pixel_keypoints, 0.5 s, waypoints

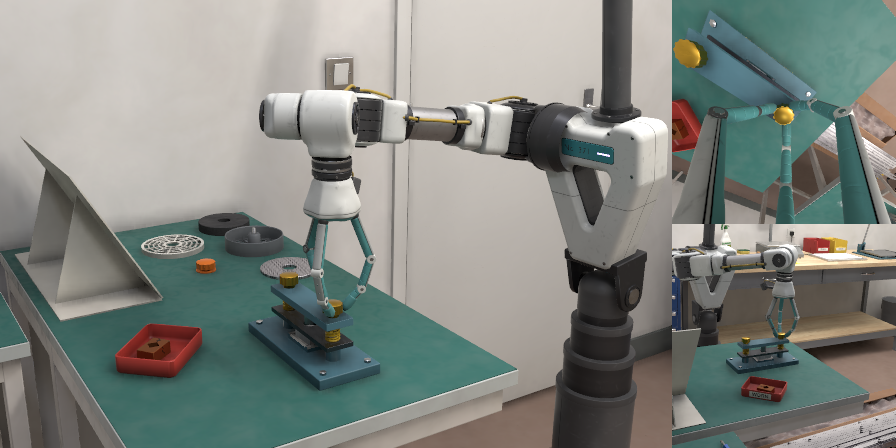R -5 124 1279, 1 96 30, 59 23 -77, 25, tips 0 -19 198, 17 6 199, -14 13 199. Camera 607, -1 -95 -30

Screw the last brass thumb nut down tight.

R495508500491614496501623504t500517495i468501490m515472490
